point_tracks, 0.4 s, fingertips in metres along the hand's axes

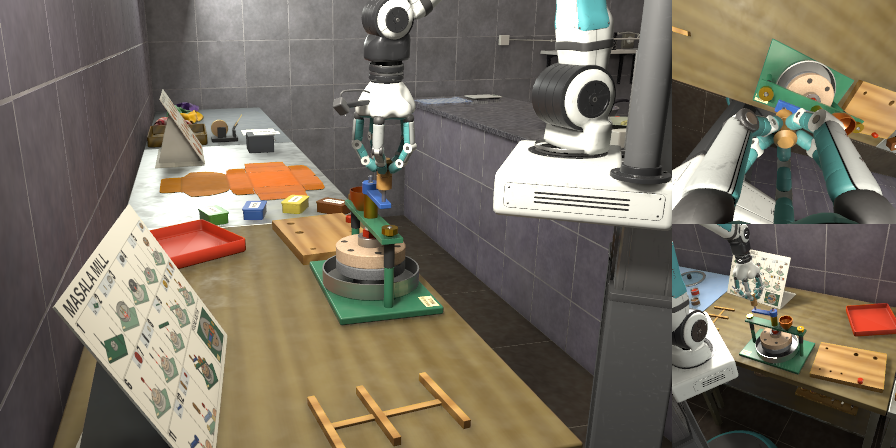R 87 -108 1144, 1 93 38, 30 -36 88, 23, tips 0 -16 145, 17 -5 146, 12 17 145, -13 17 145, -17 -6 145. Base. Camera 1375, -1 -95 -30
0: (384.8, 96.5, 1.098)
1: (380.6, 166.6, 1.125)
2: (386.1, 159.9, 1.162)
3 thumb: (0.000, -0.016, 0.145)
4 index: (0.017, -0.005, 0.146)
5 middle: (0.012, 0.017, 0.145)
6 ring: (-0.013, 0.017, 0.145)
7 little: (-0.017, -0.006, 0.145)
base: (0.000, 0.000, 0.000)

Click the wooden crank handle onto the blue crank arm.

0: (384.8, 101.4, 1.101)
1: (381.4, 170.0, 1.134)
2: (385.0, 165.5, 1.159)
3 thumb: (0.000, 0.001, 0.135)
4 index: (-0.010, 0.003, 0.126)
5 middle: (-0.005, -0.005, 0.127)
6 ring: (0.005, -0.004, 0.127)
7 little: (0.007, 0.002, 0.129)
